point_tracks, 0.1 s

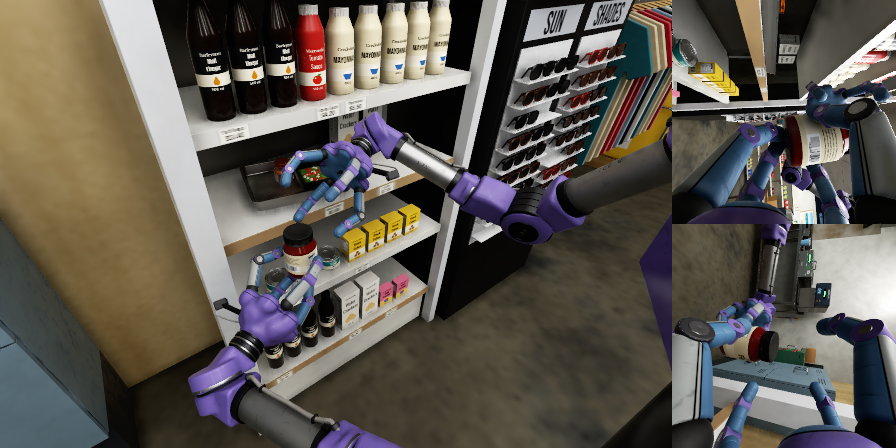R -44 -37 691, -51 69 -51, -70 -68 -21, 128, tips 0 -74 179, 73 0 179, 0 74 179, -74 0 179. L -75 99 733, 45 -64 62, -69 -69 -21, 46, tips 0 56 178, 9 0 176, -2 -10 177, -57 -1 178. Camera 1446, -2 -81 -59
0: (342.8, 169.3, 0.752)
1: (338.7, 229.1, 0.706)
2: (287.0, 179.4, 0.675)
3: (0.000, -0.074, 0.179)
4: (0.073, 0.000, 0.179)
5: (0.000, 0.074, 0.179)
6: (-0.074, 0.000, 0.179)
10: (269.2, 312.5, 0.659)
11: (289.8, 258.0, 0.726)
12: (311.5, 278.2, 0.740)
13: (0.000, 0.056, 0.178)
14: (0.009, 0.000, 0.176)
15: (-0.002, -0.010, 0.177)
16: (-0.057, -0.001, 0.178)

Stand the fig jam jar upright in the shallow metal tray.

0: (338.5, 173.1, 0.744)
1: (334.1, 233.9, 0.698)
2: (281.4, 183.7, 0.667)
3: (0.000, -0.075, 0.179)
4: (0.074, 0.000, 0.179)
10: (269.2, 312.3, 0.658)
11: (292.2, 260.0, 0.727)
12: (309.1, 275.7, 0.738)
13: (0.000, 0.032, 0.170)
14: (-0.018, -0.001, 0.156)
15: (0.000, 0.017, 0.156)
16: (-0.026, 0.012, 0.168)
